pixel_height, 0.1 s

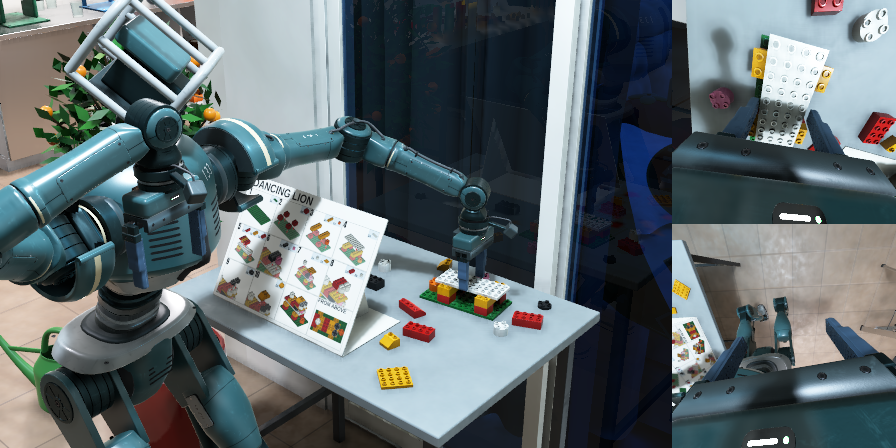R -253 551 1112, 0 100 0, -55 0 -84, 110. L 287 924 1746, 1 100 -1, -60 -1 -80, 68. Base. Camera 988, -1 41 91, 100 3 0

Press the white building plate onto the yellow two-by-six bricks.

R170262436 L471278063500500500511 B500500500
